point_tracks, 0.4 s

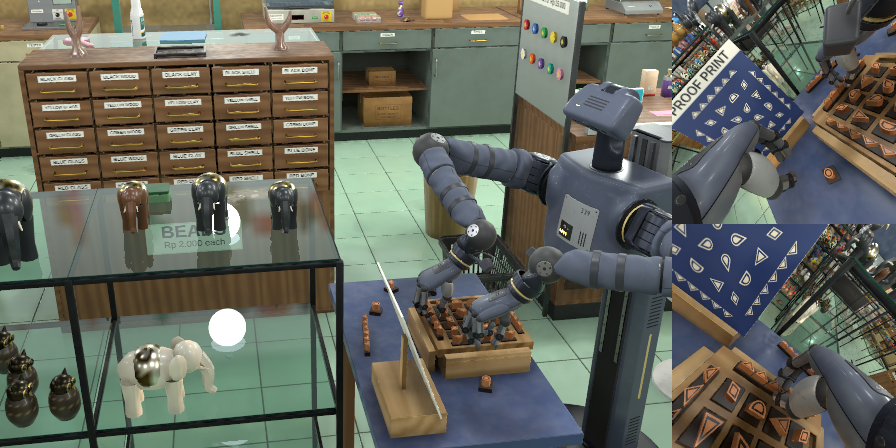R 229 214 1873, -3 91 41, -98 5 -18, 6, tips 15 36 124, 23 56 125, 6 57 125, -10 43 56, -22 41 51. L 317 246 1669, 0 91 41, 99 7 -15, 20, tips 15 -29 124, 24 -64 125, 7 -64 125, -10 -40 66, -21 -40 59. Camera 1828, 0 -91 -41
0: (435.5, 268.4, 1.824)
1: (436.6, 313.0, 1.875)
2: (426.2, 313.8, 1.871)
3: (0.015, 0.036, 0.124)
4: (0.023, 0.056, 0.125)
5: (0.006, 0.057, 0.125)
6: (-0.010, 0.043, 0.056)
7: (-0.022, 0.041, 0.051)
10: (489.7, 289.3, 1.621)
11: (494.7, 340.1, 1.666)
12: (475.5, 338.4, 1.672)
13: (0.015, -0.029, 0.124)
14: (0.024, -0.064, 0.125)
15: (0.007, -0.064, 0.125)
16: (-0.010, -0.040, 0.066)
17: (-0.021, -0.040, 0.059)

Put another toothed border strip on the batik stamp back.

0: (435.3, 270.8, 1.827)
1: (435.3, 315.3, 1.878)
2: (427.2, 315.9, 1.874)
3: (0.015, 0.045, 0.121)
4: (0.023, 0.053, 0.124)
5: (0.006, 0.053, 0.124)
7: (-0.021, 0.041, 0.052)
10: (489.7, 289.2, 1.621)
11: (494.8, 340.0, 1.667)
12: (475.5, 338.3, 1.673)
17: (-0.022, -0.040, 0.058)
